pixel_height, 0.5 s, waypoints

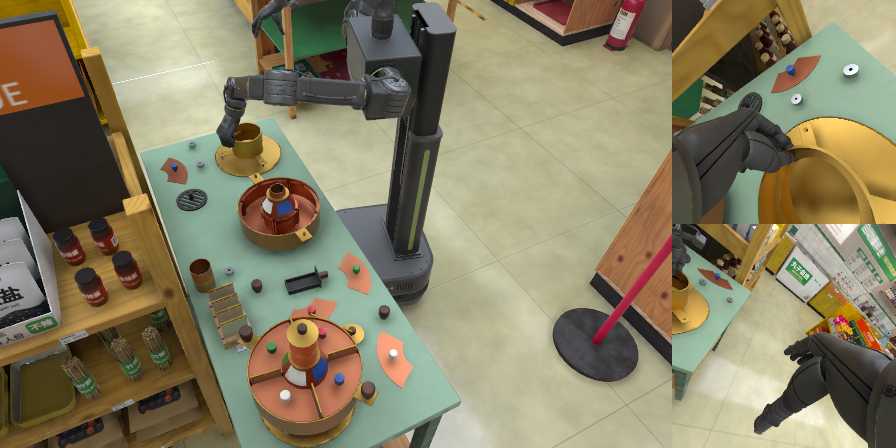R -235 892 1763, 0 100 0, -98 0 -18, 81, tips 13 -10 103, 18 89 104, 3 90 105, -11 90 102, -24 88 86. L -341 1081 1372, 19 96 19, 72 -27 64, 0, tips 12 -36 104, 19 -45 105, 5 -46 105, -9 -36 47, -18 -35 43. Base. Camera 1170, 1 74 68, 100 -1 0

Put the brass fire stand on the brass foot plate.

R268033278500500500500 L232144077501499501500t507460471i496522488m498523484r500500500l501501501 B500500500
